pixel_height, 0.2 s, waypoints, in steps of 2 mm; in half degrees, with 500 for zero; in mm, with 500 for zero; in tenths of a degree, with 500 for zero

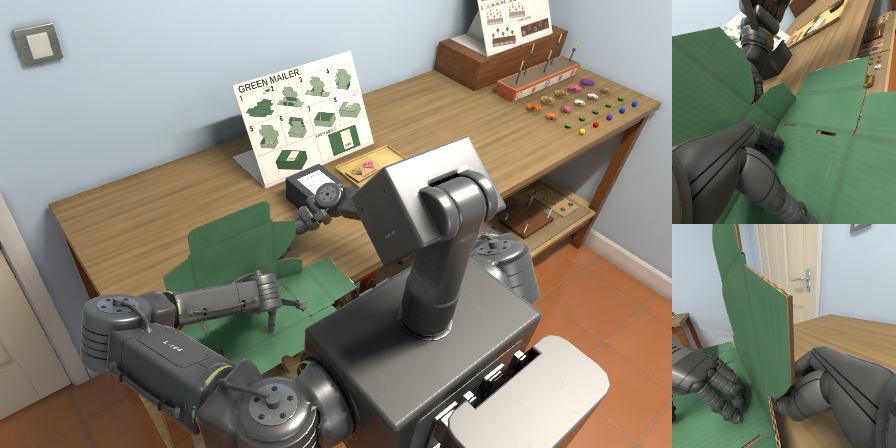R -100 915 870, -22 70 -68, -97 -6 24, 3, tips 12 32 104, 18 48 105, 3 48 105, -10 48 102, -23 50 92. L -97 955 753, 0 100 1, 10 1 -100, 81, tips 13 11 103, 18 -89 104, 4 -85 106, -11 -90 102, -24 -88 86. Base. Camera 1770, 4 67 74, 100 -5 0

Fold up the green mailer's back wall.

R275262428505493499504t510496501i500500499m500500500l500499499 L270311405497500499500t500500500i500500500m499496501 B500500500
